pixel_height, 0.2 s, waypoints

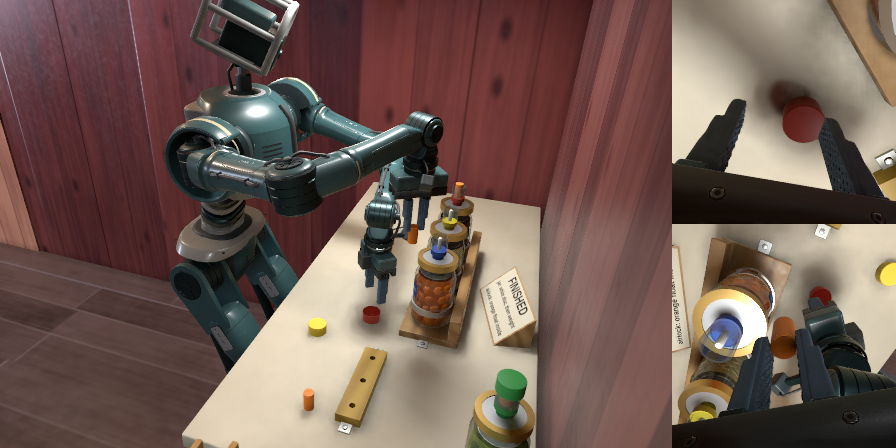R 175 510 972, 0 100 0, -97 0 -24, 20. L 108 727 1035, -1 100 1, 33 1 -94, 61. Base. Camera 791, 1 47 88, 100 -2 0

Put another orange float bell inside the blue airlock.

R432213298500499500497 L372299051499500499500
